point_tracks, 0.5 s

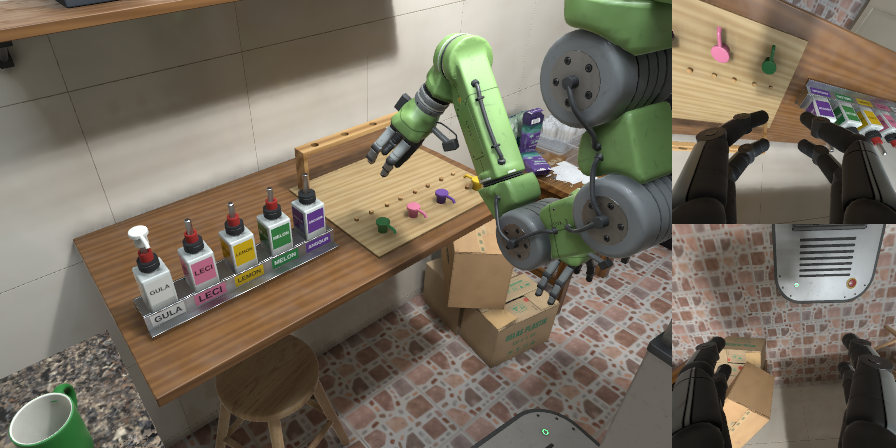R 583 154 1251, 4 81 58, -85 33 -41, 126, tips 18 -74 147, 18 74 147, -18 74 147, -18 -74 147. L 101 -128 985, -43 56 71, -58 42 -69, 34, tips 18 25 147, 18 -25 147, -18 -25 146, -18 25 146. Base. Camera 1584, -3 -81 -58
0: (575.6, 246.4, 1.181)
1: (582.2, 272.7, 1.281)
2: (544.6, 294.7, 1.220)
3: (0.018, -0.074, 0.147)
4: (0.018, 0.074, 0.147)
5: (-0.018, 0.074, 0.147)
6: (-0.018, -0.074, 0.147)
10: (417.9, 116.2, 0.900)
11: (378.2, 163.8, 0.966)
12: (392.1, 154.7, 1.004)
13: (0.018, 0.025, 0.147)
14: (0.018, -0.025, 0.147)
15: (-0.018, -0.025, 0.146)
16: (-0.018, 0.025, 0.146)
base: (0.000, 0.000, 0.000)

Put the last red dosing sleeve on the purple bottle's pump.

0: (575.6, 246.4, 1.181)
1: (582.2, 272.8, 1.281)
2: (544.6, 294.7, 1.220)
10: (468.5, 126.3, 0.956)
11: (425.4, 164.0, 1.035)
12: (441.9, 158.4, 1.066)
14: (0.018, -0.025, 0.146)
